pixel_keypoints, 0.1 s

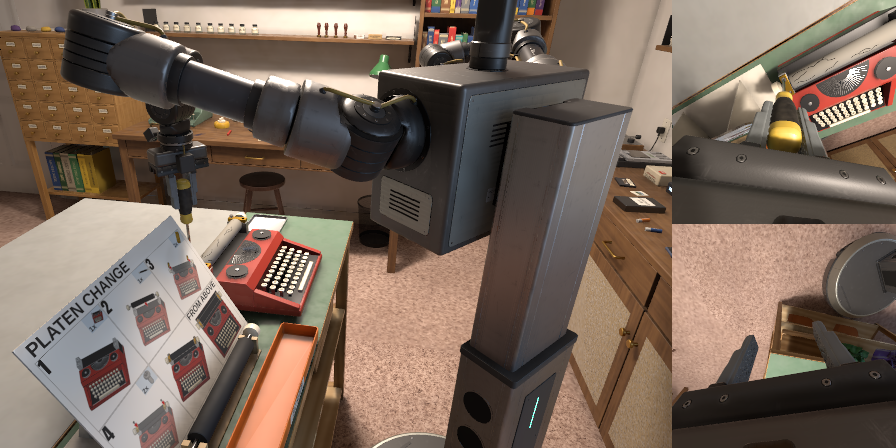R 272 -210 1426, -2 90 43, 29 42 -86, 70. L -331 -51 996, -2 90 44, 76 -27 59, 29. Base. Camera 1472, 2 -90 -44

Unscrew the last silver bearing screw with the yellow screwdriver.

R590341500 L341381498353459489344463506 B500500500
